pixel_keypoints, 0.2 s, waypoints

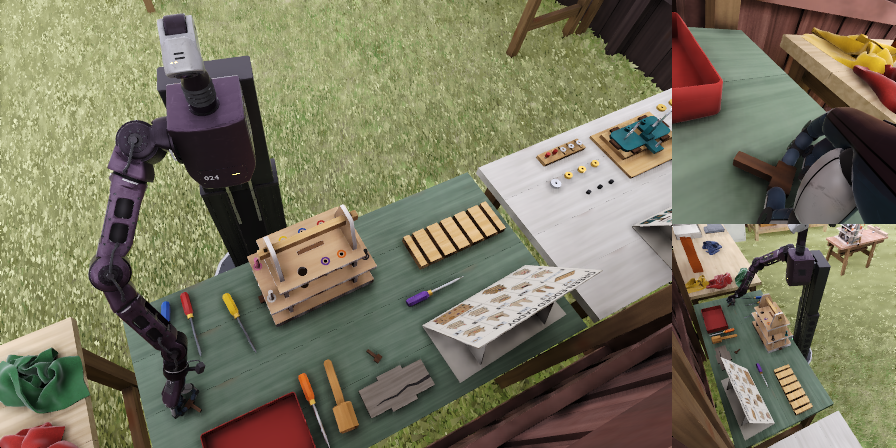R -409 507 1193, 31 63 71, -51 74 -43, 11, tips 15 22 90, 16 54 91, 5 37 58, -8 34 52, -17 33 47. Base. Camera 1300, 1 -50 -87

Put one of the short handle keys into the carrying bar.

R329745498357763496352773500t500508497i501491496m500500499r500500499l500500499 B500500500
